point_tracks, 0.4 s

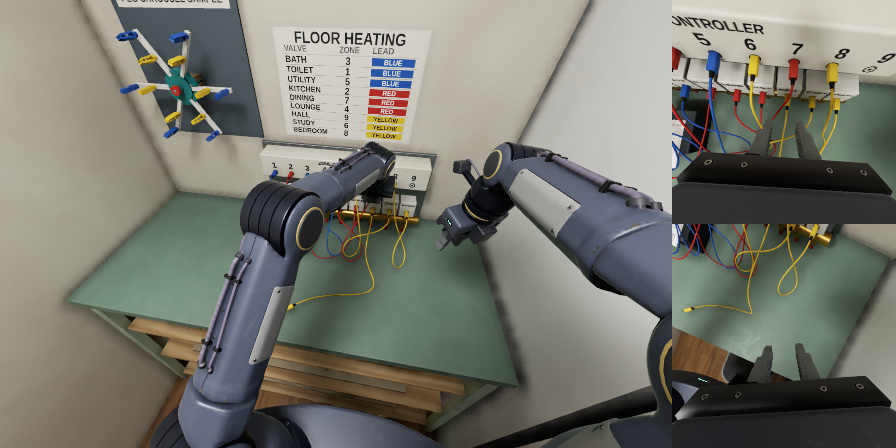R 247 40 561, -8 54 84, 94 -23 24, 32. L 111 -77 795, 9 30 95, 98 12 -13, 32. Base. Camera 709, 0 -73 -69
0: (477.6, 209.5, 0.460)
1: (437.3, 244.3, 0.555)
2: (457.4, 238.4, 0.567)
10: (372.7, 180.5, 0.681)
11: (379.2, 199.1, 0.791)
12: (362.3, 197.2, 0.798)
base: (0.000, 0.000, 0.000)

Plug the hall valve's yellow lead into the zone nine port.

0: (420.7, 227.6, 0.513)
1: (387.6, 258.3, 0.599)
2: (400.5, 246.4, 0.626)
10: (348.2, 178.7, 0.598)
11: (358.8, 203.2, 0.705)
12: (340.1, 201.2, 0.712)
